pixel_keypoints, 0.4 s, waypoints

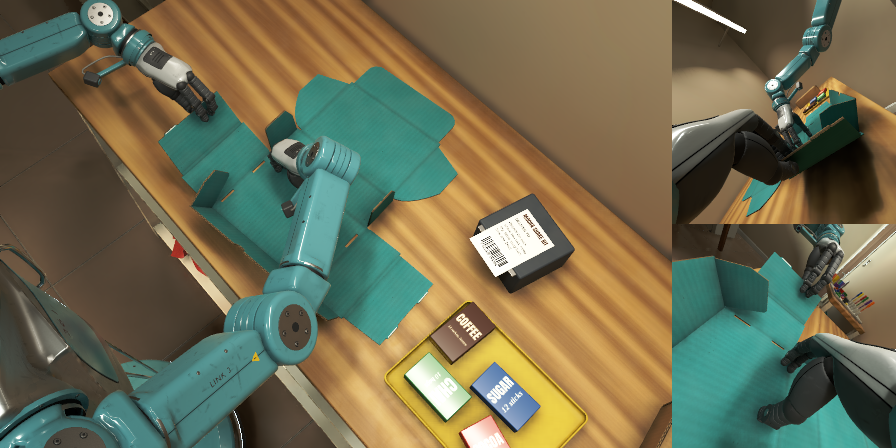R -77 -76 1210, 2 42 91, -59 -73 35, 68, tips 16 5 124, 21 90 125, 5 86 125. L -239 -198 1189, 47 61 64, -73 -14 67, 5, tips 15 -35 124, 21 -53 126, 4 -56 125. Base. Camera 1858, -2 -43 -90

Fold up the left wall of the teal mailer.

R455398515474477512446423514t491500500i500500501m500502502 L324256502364333500370334503t502478491i499515493m500508496 B500500500
